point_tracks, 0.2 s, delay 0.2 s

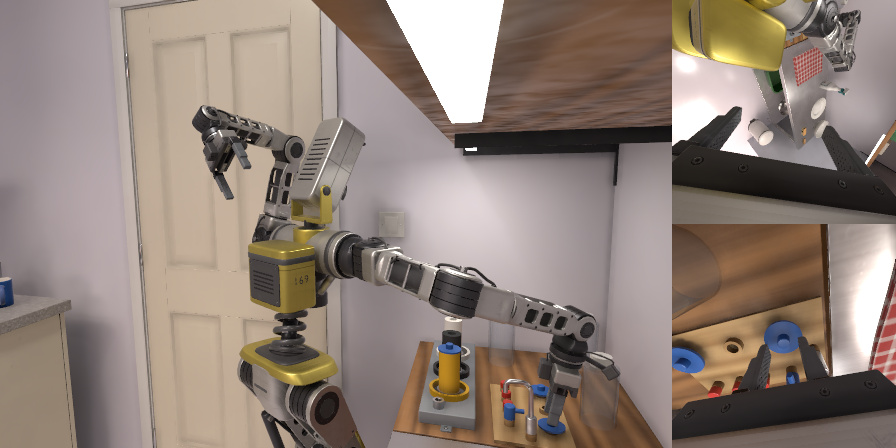R 466 409 969, -15 97 18, -32 13 -94, 38. L -249 -110 1125, 47 81 -36, 50 -58 -65, 110. Base. Camera 586, -2 -99 -12
0: (563.8, 361.5, 0.948)
1: (548.9, 405.5, 0.997)
2: (552.5, 419.6, 0.942)
10: (218.1, 143.6, 1.168)
11: (245.5, 162.0, 1.083)
12: (227.0, 195.2, 1.167)
base: (0.000, 0.000, 0.000)

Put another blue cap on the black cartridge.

0: (563.5, 365.9, 0.949)
1: (548.7, 409.7, 0.998)
2: (552.3, 424.1, 0.943)
10: (218.0, 143.6, 1.168)
11: (245.5, 162.0, 1.083)
12: (227.0, 195.2, 1.167)
